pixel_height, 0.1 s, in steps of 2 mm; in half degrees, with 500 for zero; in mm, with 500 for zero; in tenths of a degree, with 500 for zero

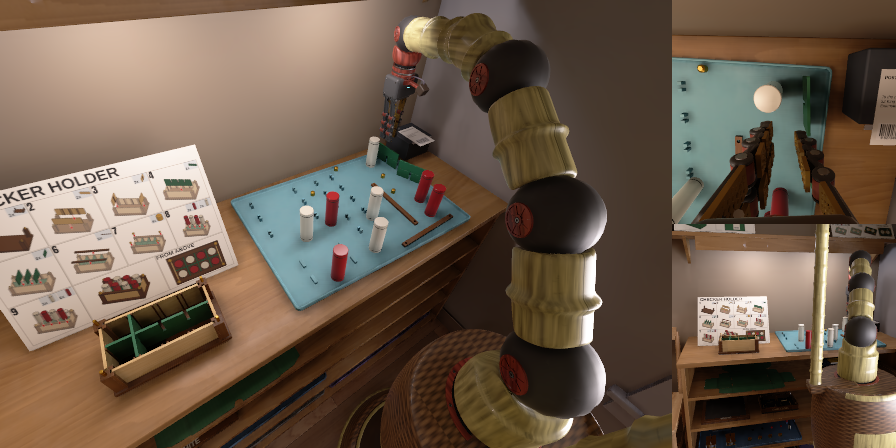R 210 506 910, 0 100 -1, 77 0 63, 24. Base. Camera 1458, 5 72 69, 100 -7 0

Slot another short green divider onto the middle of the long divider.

R392132465501499500500
